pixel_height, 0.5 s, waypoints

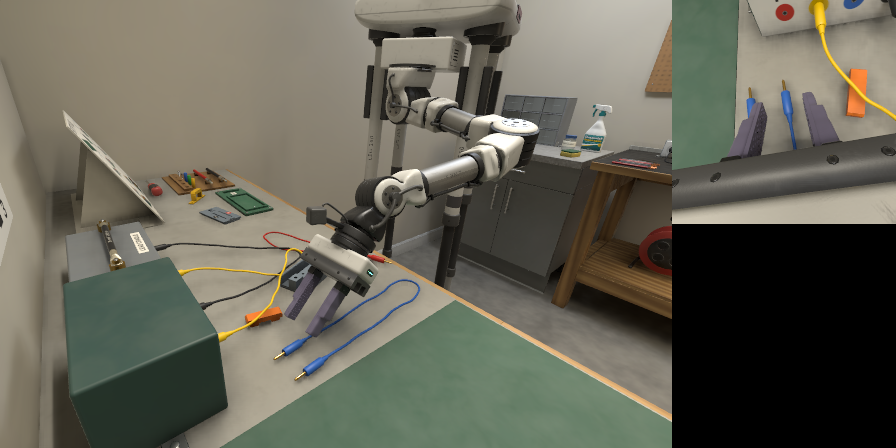R -37 324 389, -51 69 -51, -70 0 71, 40. Base. Camera 372, 1 40 92, 100 -3 0

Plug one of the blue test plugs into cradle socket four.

R296340014500500500479 B500500500
